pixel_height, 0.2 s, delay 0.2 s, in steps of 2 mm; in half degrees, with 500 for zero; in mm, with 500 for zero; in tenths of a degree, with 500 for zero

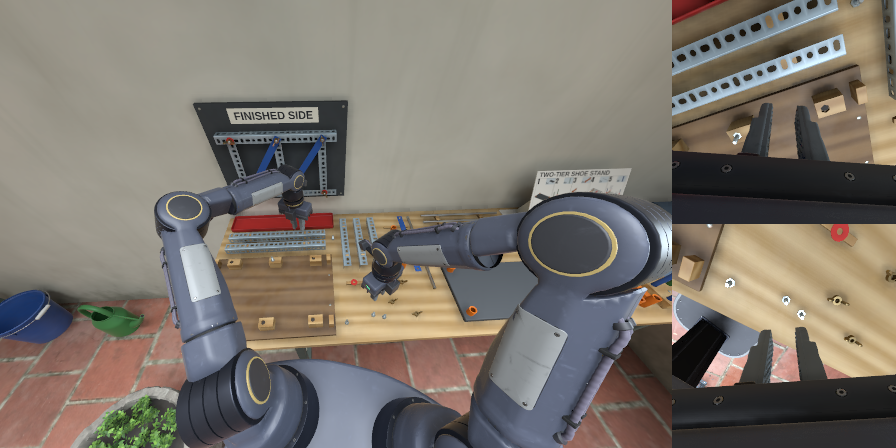R 128 628 306, 1 100 0, 79 -1 62, 21. L -139 630 577, 1 100 0, 93 0 -36, 21. Base. Camera 1593, 0 73 68, 100 -1 0

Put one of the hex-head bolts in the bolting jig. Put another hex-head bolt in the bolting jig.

R380292481500500501500 L301225481500500501500 B531451451
